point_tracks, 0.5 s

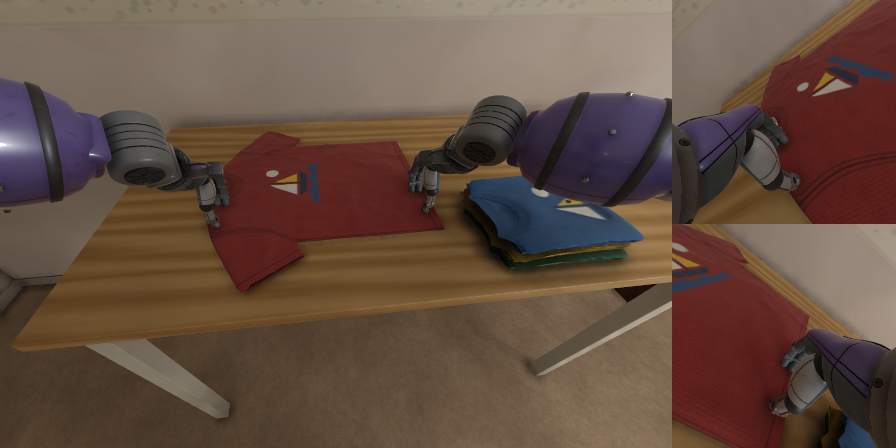R 181 -58 563, 0 71 71, -11 -70 70, 52, tips 15 13 124, 21 81 126, 4 81 125, -12 81 122. L -238 -27 530, 0 71 71, 10 70 -70, 51, tips 15 -14 124, 21 -80 126, 4 -80 125, -12 -81 121. Base. Head -6 45. Camera 376, 0 -71 -71
0: (433.7, 144.8, 0.478)
1: (424.8, 207.0, 0.537)
2: (413.3, 185.9, 0.588)
3: (0.015, 0.013, 0.124)
4: (0.021, 0.081, 0.126)
5: (0.004, 0.081, 0.125)
6: (-0.012, 0.081, 0.122)
10: (195.8, 157.5, 0.445)
11: (214.2, 222.0, 0.505)
12: (221.6, 198.6, 0.555)
13: (0.015, -0.014, 0.124)
14: (0.021, -0.080, 0.126)
15: (0.004, -0.080, 0.125)
16: (-0.012, -0.081, 0.121)
base: (0.000, 0.000, 0.000)
head: (-0.106, 0.785)

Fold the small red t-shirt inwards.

0: (433.3, 146.4, 0.480)
1: (424.5, 208.2, 0.539)
2: (413.1, 187.0, 0.590)
3: (0.015, 0.014, 0.124)
4: (0.021, 0.082, 0.126)
10: (196.4, 159.5, 0.447)
11: (214.7, 223.6, 0.507)
12: (222.0, 199.9, 0.557)
13: (0.015, -0.013, 0.124)
